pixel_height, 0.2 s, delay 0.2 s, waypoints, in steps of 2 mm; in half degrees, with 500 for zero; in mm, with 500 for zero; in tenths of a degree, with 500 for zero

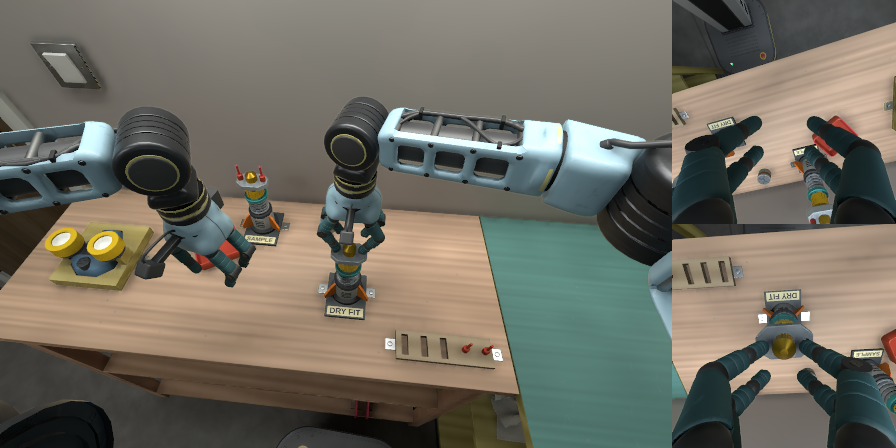R 27 456 319, 0 100 0, -99 0 15, 30, tips 18 -23 131, 19 24 131, -19 22 131, -19 -23 131. L -182 426 249, 0 100 0, -93 0 38, 46, tips 19 31 131, 19 -31 131, -19 -31 131, -19 31 131. Base. Camera 1482, 0 79 61, 100 0 0

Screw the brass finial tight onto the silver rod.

R340241513499374500501t500499500i500500500m500500500r500501500 L218263528500500500499i500499500m500500500r500500500 B500500500
